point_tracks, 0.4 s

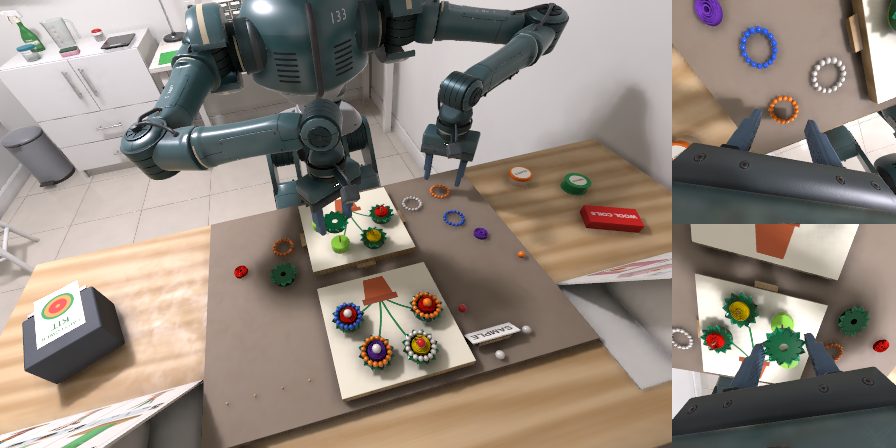R -3 -8 633, 9 67 73, -77 51 -38, 56. L 254 -112 758, 8 67 73, -90 -27 35, 61. Base. Camera 568, -9 -67 -74
0: (326.8, 170.9, 0.545)
1: (347.7, 209.3, 0.647)
2: (318.3, 228.7, 0.618)
10: (450.9, 131.5, 0.669)
11: (424.7, 172.4, 0.772)
12: (459.1, 179.8, 0.743)
base: (0.000, 0.000, 0.000)

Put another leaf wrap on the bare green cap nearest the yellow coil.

0: (331.1, 179.8, 0.550)
1: (351.1, 216.4, 0.652)
2: (322.3, 236.0, 0.624)
10: (449.7, 137.4, 0.680)
11: (424.4, 176.3, 0.783)
12: (457.6, 185.1, 0.752)
